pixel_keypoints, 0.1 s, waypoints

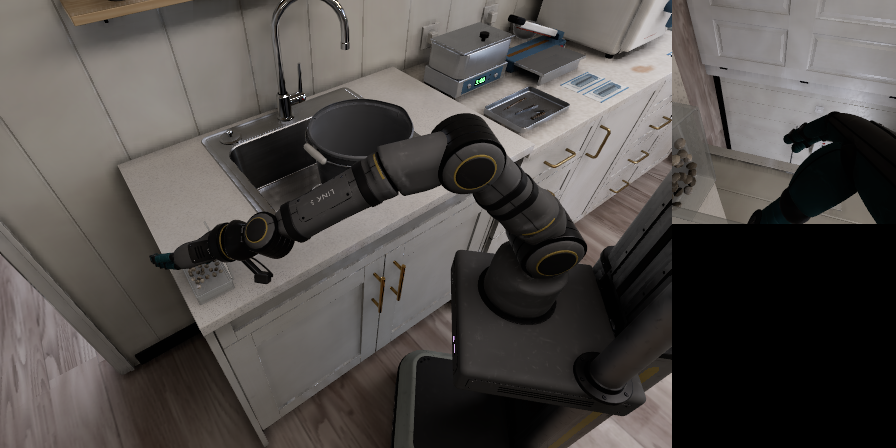R -280 55 742, -47 -2 88, -85 27 -45, 81, tips 13 -10 103, 18 89 104, 3 90 105. Camera 1582, -2 -69 -72

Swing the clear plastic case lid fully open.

R384542529396523524344546526t500500500i500500500
